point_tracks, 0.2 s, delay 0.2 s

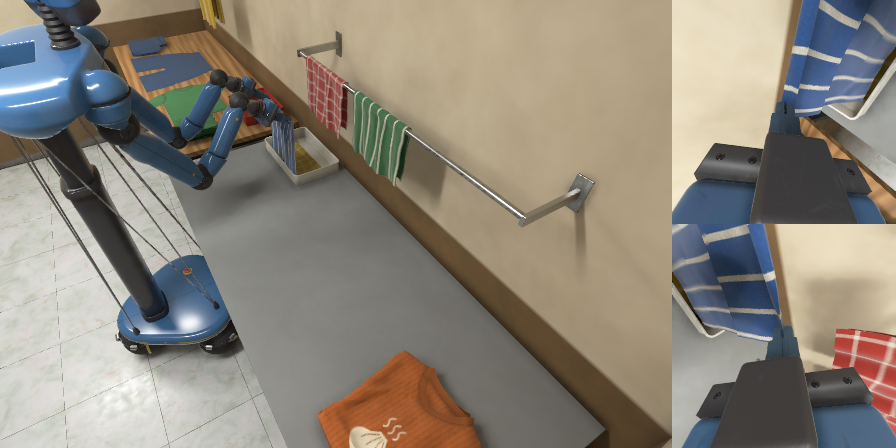R -202 -433 1618, 72 11 68, 48 -79 -38, 3. L -322 -577 1768, 72 11 68, -48 79 38, 2. Base. Camera 1133, -1 -72 -70
0: (261.6, 109.8, 1.536)
1: (285.1, 121.1, 1.622)
2: (287.5, 116.2, 1.614)
10: (240.3, 86.5, 1.687)
11: (262.9, 97.8, 1.773)
12: (264.8, 93.4, 1.764)
base: (0.000, 0.000, 0.000)

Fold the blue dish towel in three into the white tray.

0: (269.0, 111.0, 1.557)
1: (291.7, 122.4, 1.644)
2: (294.3, 117.0, 1.634)
10: (247.2, 87.9, 1.708)
11: (269.3, 98.8, 1.793)
12: (271.1, 94.9, 1.786)
